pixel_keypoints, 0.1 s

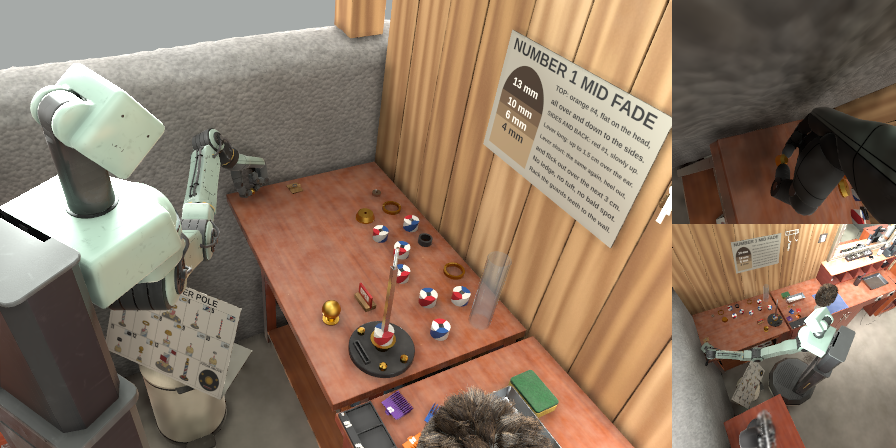R -256 -97 1731, 21 84 49, 54 -52 66, 5, tips 22 38 128, 24 70 131, 8 53 78, -13 51 70. Base. Camera 1836, 5 -77 -64

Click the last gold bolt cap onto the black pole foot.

R409403495419457497422453493t501503499i501497498m500499501r500499500 B500500500
